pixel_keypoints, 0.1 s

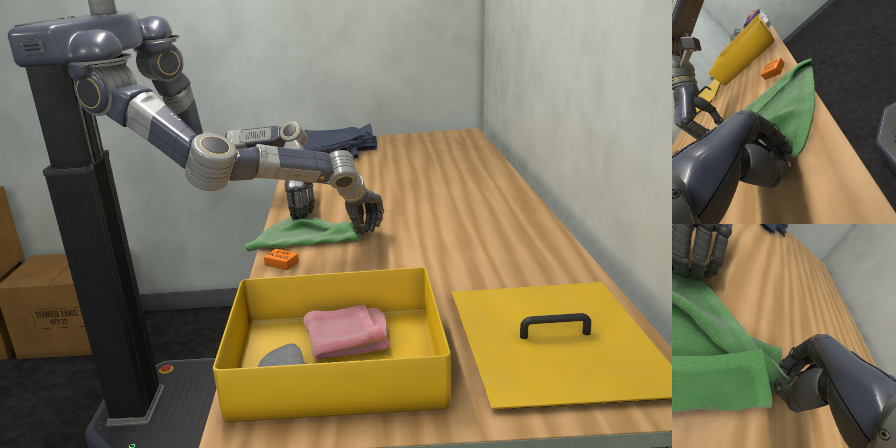R 63 11 1590, 11 89 43, 38 -44 81, 0, tips 17 43 121, 21 59 125, 4 58 124, -13 56 122, -27 58 109. L -114 -28 1754, 8 96 28, -6 -27 96, 0, tips 16 -44 121, 21 -57 123, 4 -60 124, -12 -59 121, -28 -60 109. Base. Camera 639, -8 -92 -38

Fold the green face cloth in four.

R519441499523507501525503498t500509497i499491497m500496499r500499500l500500500 L455423500459484499459486499t501491497i500505499m500502500r500501500l500500500
